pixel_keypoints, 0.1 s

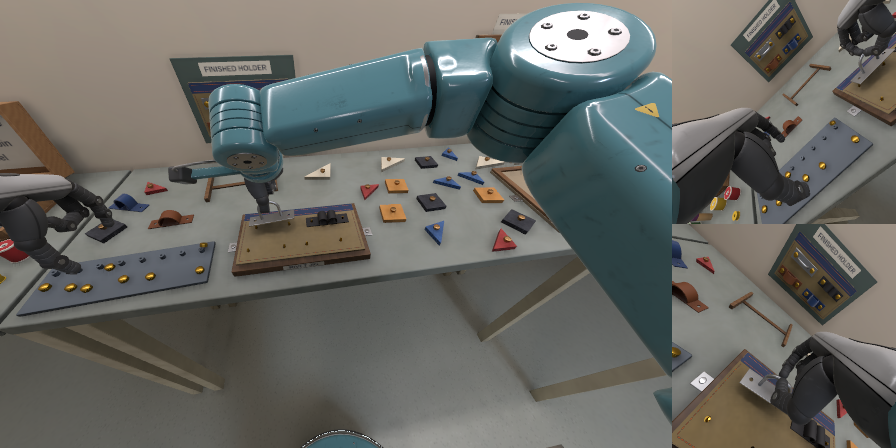R -138 -38 453, -4 70 71, -15 -71 69, 0, tips 18 37 105, 20 52 107, 7 45 63. L -357 25 323, 0 70 72, 15 71 -69, 47, tips 15 -5 124, 16 -89 125, 6 -44 74. Base. Head -9 46. Camera 380, 0 -70 -72

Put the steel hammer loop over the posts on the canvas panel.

R421392501432478504433468503t502511495i502488492m500500500 L166415500238554495268497504t500501500i500500500m500500500
